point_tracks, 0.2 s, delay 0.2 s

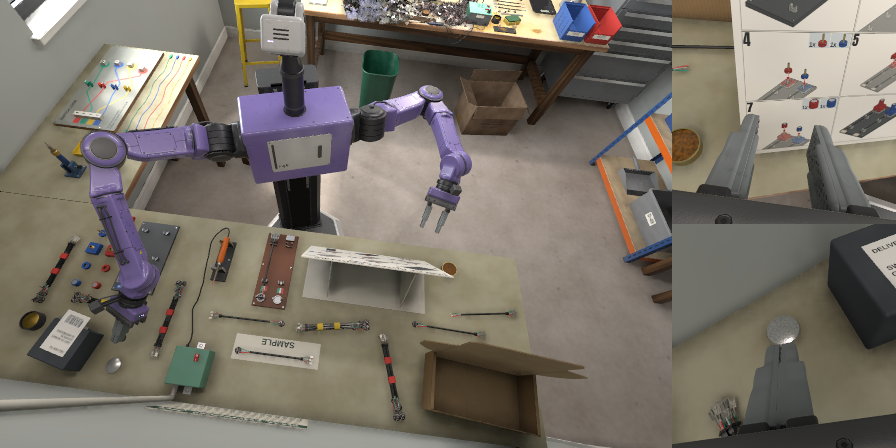R -623 323 889, -44 87 22, -85 -48 21, 0. L 308 9 1014, -33 93 16, -92 -36 14, 40. Base. Camera 1057, 6 -47 -88
0: (129.5, 301.6, 0.862)
1: (119.7, 337.8, 0.887)
2: (114.7, 334.0, 0.891)
10: (443.7, 190.9, 0.994)
11: (420.5, 222.4, 1.018)
12: (438.3, 229.0, 1.009)
base: (0.000, 0.000, 0.000)

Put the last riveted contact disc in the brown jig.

0: (126.9, 311.1, 0.779)
1: (128.7, 354.5, 0.801)
2: (121.2, 353.1, 0.802)
10: (443.8, 191.0, 0.994)
11: (420.6, 222.5, 1.018)
12: (438.4, 229.1, 1.009)
